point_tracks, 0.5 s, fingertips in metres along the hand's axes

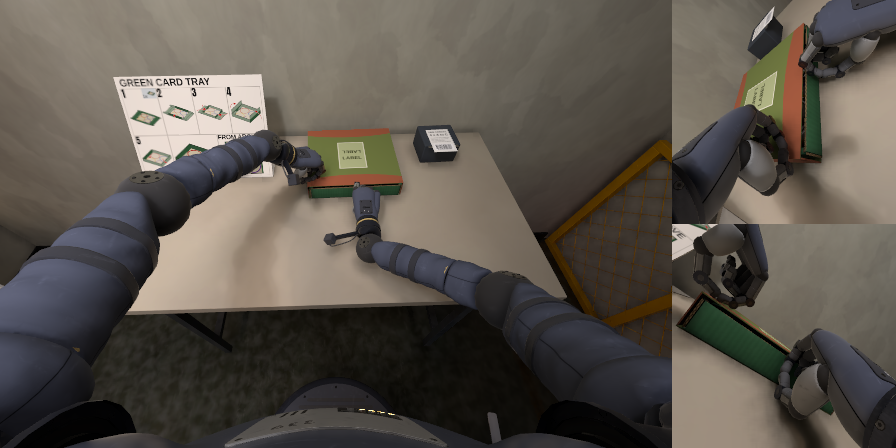R 65 -88 852, -2 -25 97, -2 -97 -25, 0, tips 17 39 106, 19 51 107, 6 44 68, -10 41 61, -21 40 55. L -76 -134 849, -4 44 90, -86 45 -26, 0, tips 17 -39 105, 20 -51 107, 6 -44 68, -10 -41 60, -22 -40 55. Base. Head 0 54. Camera 1461, 0 -58 -81
0: (360.3, 201.1, 0.735)
1: (356.0, 197.7, 0.854)
2: (356.0, 191.2, 0.849)
3 thumb: (0.017, 0.039, 0.106)
4 index: (0.019, 0.051, 0.107)
5 middle: (0.006, 0.044, 0.068)
6 ring: (-0.010, 0.041, 0.061)
7 little: (-0.021, 0.040, 0.055)
10: (308.4, 153.4, 0.741)
11: (307.3, 180.6, 0.846)
12: (313.1, 177.9, 0.851)
13 thumb: (0.017, -0.039, 0.105)
14 index: (0.020, -0.051, 0.107)
15 middle: (0.006, -0.044, 0.068)
16 ring: (-0.010, -0.041, 0.060)
17 little: (-0.022, -0.040, 0.055)
base: (0.000, 0.000, 0.000)
head: (0.000, 0.948)

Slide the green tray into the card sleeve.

0: (360.1, 200.7, 0.741)
1: (355.9, 196.8, 0.860)
2: (355.9, 190.3, 0.854)
3 thumb: (0.018, 0.041, 0.105)
4 index: (0.020, 0.049, 0.106)
6 ring: (-0.010, 0.040, 0.061)
10: (308.5, 153.6, 0.742)
11: (307.4, 180.8, 0.847)
12: (313.1, 178.1, 0.852)
13 thumb: (0.017, -0.040, 0.105)
14 index: (0.020, -0.049, 0.107)
16 ring: (-0.010, -0.042, 0.060)
17 little: (-0.021, -0.040, 0.054)
